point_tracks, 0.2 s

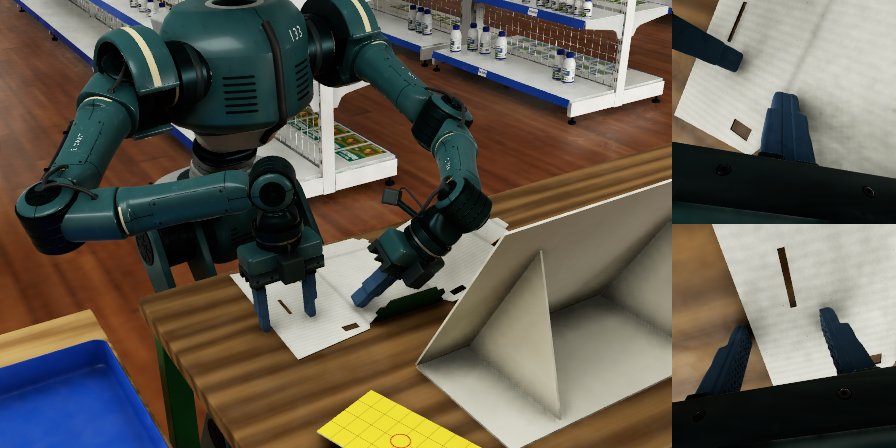R -70 130 1193, 7 88 47, 89 -27 38, 61. L 38 109 1223, -67 65 37, 62 21 75, 0. Base. Camera 665, -2 -89 -45
0: (278.2, 240.9, 1.137)
1: (260.6, 322.1, 1.178)
2: (311.4, 304.9, 1.208)
10: (418.0, 244.9, 1.178)
11: (364.9, 297.4, 1.230)
12: (356.8, 295.5, 1.215)
base: (0.000, 0.000, 0.000)

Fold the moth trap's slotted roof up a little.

0: (282.5, 241.6, 1.139)
1: (265.2, 322.6, 1.180)
2: (315.4, 305.3, 1.210)
10: (416.7, 253.3, 1.184)
11: (365.0, 305.3, 1.238)
12: (356.8, 303.8, 1.223)
